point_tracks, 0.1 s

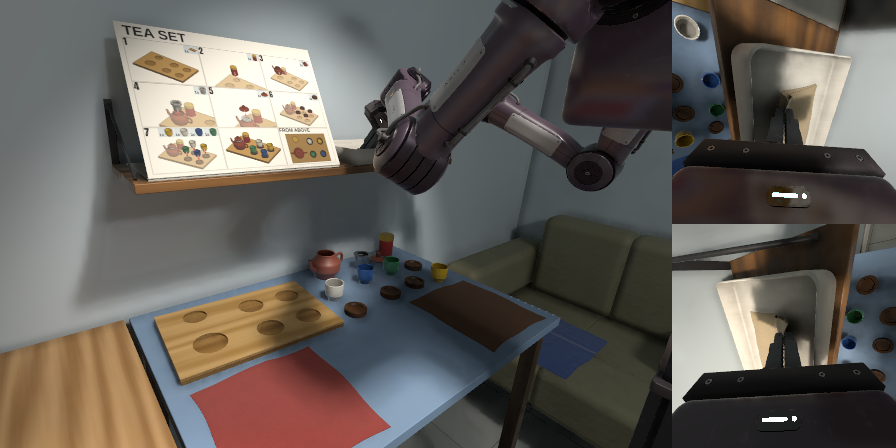R 232 -229 1099, -45 53 72, 43 84 -34, 2. L 79 -199 983, -45 52 73, -42 -84 34, 2. Base. Camera 502, 5 -95 -31
0: (439.3, 116.7, 1.013)
1: (411.0, 143.3, 1.103)
2: (414.7, 149.1, 1.096)
10: (389.7, 115.0, 0.895)
11: (362.9, 145.0, 0.986)
12: (366.7, 151.4, 0.979)
base: (0.000, 0.000, 0.000)

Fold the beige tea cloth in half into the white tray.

0: (439.5, 116.3, 1.013)
1: (411.5, 143.5, 1.102)
2: (414.9, 148.6, 1.095)
10: (390.0, 114.6, 0.895)
11: (363.4, 145.2, 0.985)
12: (366.8, 150.9, 0.978)
